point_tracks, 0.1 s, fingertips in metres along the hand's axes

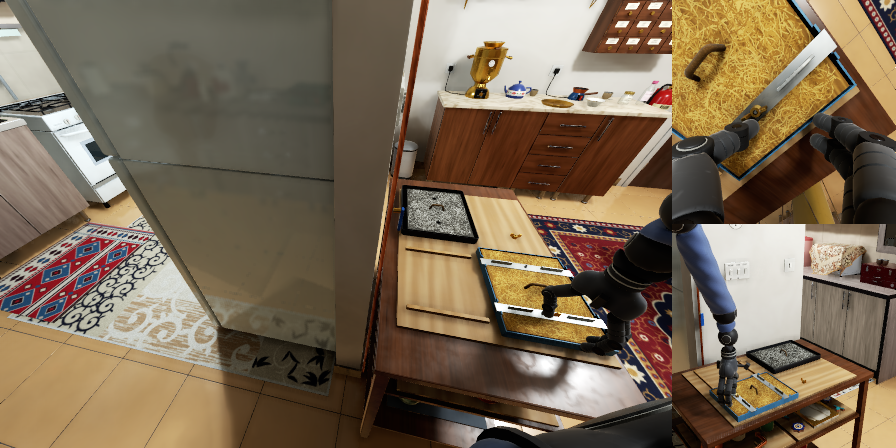R 577 251 609, 0 77 64, 52 54 -66, 69, tips 0 -44 176, 15 47 178, -15 47 178. Base. Camera 655, -1 -77 -64
0: (601.3, 296.3, 0.533)
1: (548.3, 310.4, 0.639)
2: (589.5, 339.8, 0.580)
3 thumb: (0.000, -0.044, 0.176)
4 index: (0.015, 0.047, 0.178)
5 middle: (-0.015, 0.047, 0.178)
base: (0.000, 0.000, 0.000)

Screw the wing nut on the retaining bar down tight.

0: (598.3, 289.8, 0.546)
1: (545.7, 303.9, 0.654)
2: (588.2, 333.7, 0.592)
3 thumb: (0.000, -0.050, 0.177)
base: (0.000, 0.000, 0.001)
